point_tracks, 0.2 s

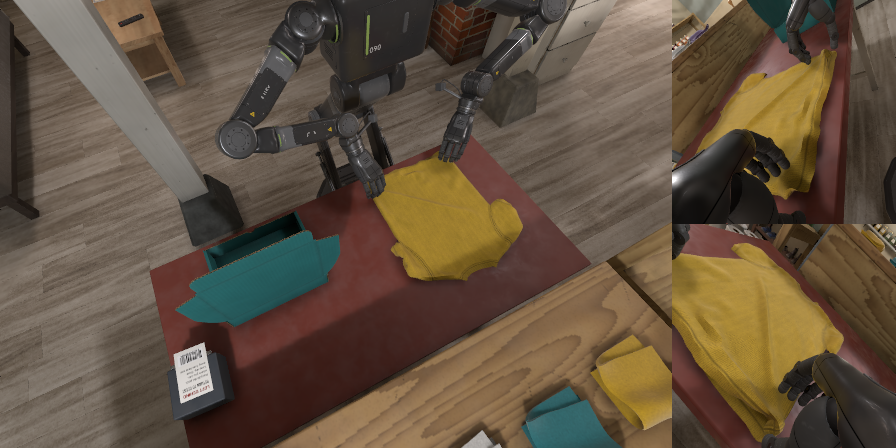R 113 -127 1097, 6 50 87, 66 63 -41, 48, tips 15 15 124, 21 78 125, 4 77 125, -13 78 122, -28 80 109. L 371 -246 1148, 1 54 84, 44 -76 48, 48, tips 15 -15 124, 21 -79 125, 4 -78 125, -13 -77 122, -28 -79 109. Base. Camera 932, -5 -48 -88
0: (371.0, 159.3, 0.993)
1: (362.6, 177.8, 1.110)
2: (377.3, 190.0, 1.083)
3: (0.015, 0.015, 0.124)
4: (0.021, 0.078, 0.125)
5: (0.004, 0.077, 0.125)
6: (-0.013, 0.078, 0.122)
7: (-0.028, 0.080, 0.109)
10: (454.5, 122.4, 1.047)
11: (447.3, 143.7, 1.165)
12: (441.6, 157.0, 1.132)
13: (0.015, -0.015, 0.124)
14: (0.021, -0.079, 0.125)
15: (0.004, -0.078, 0.125)
16: (-0.013, -0.077, 0.122)
17: (-0.028, -0.079, 0.109)
base: (0.000, 0.000, 0.000)

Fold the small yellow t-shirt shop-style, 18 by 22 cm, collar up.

0: (370.9, 159.3, 0.993)
1: (362.0, 177.4, 1.111)
2: (376.7, 189.6, 1.085)
3: (0.015, 0.016, 0.124)
5: (0.004, 0.078, 0.125)
6: (-0.012, 0.078, 0.122)
7: (-0.028, 0.081, 0.109)
10: (454.9, 121.3, 1.048)
11: (447.7, 142.8, 1.166)
12: (442.0, 155.9, 1.134)
13: (0.015, -0.015, 0.125)
14: (0.021, -0.078, 0.126)
16: (-0.013, -0.078, 0.121)
17: (-0.028, -0.080, 0.109)
